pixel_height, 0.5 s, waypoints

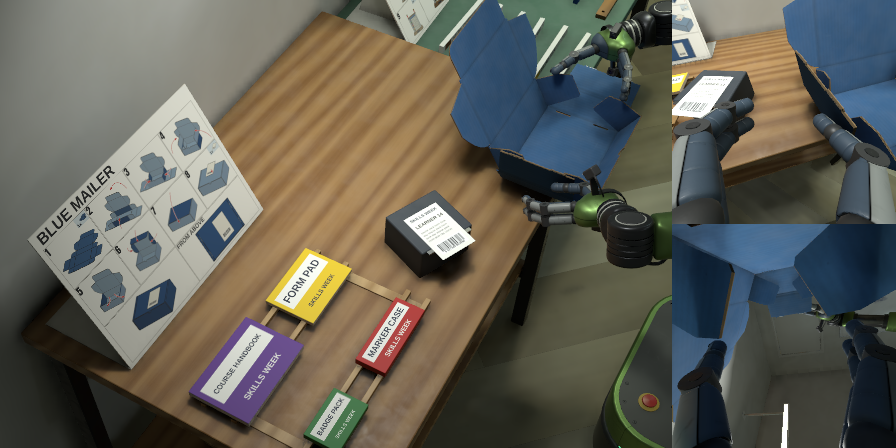R 516 1330 1509, -54 10 -84, 84 -8 -54, 126, tips 0 -75 146, 12 74 146, -12 74 147. L 375 1322 1182, -66 42 62, 73 15 66, 66, tips 0 42 146, 12 -41 147, -12 -41 147. Base. Camera 1444, 0 76 65, 100 0 0

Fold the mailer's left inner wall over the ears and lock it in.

R589082107500502499500i500500500m500500500 L544196121500500500501t500500500i500500500m500500500
